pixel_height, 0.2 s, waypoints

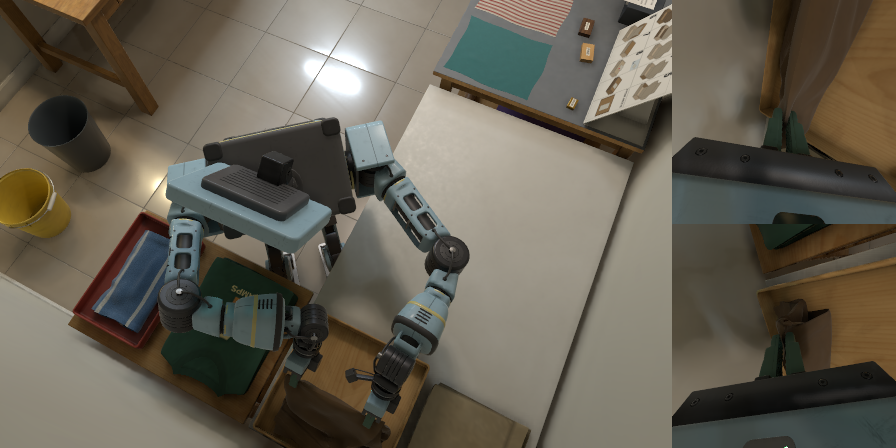R -157 1387 128, -28 80 -54, 37 61 71, 7. L 29 1386 31, -28 79 -54, 37 61 70, 7. Base. Camera 1543, -4 93 37, 100 4 0

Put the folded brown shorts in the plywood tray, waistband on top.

R299372142501500500499 L372411142501500500499 B500500500
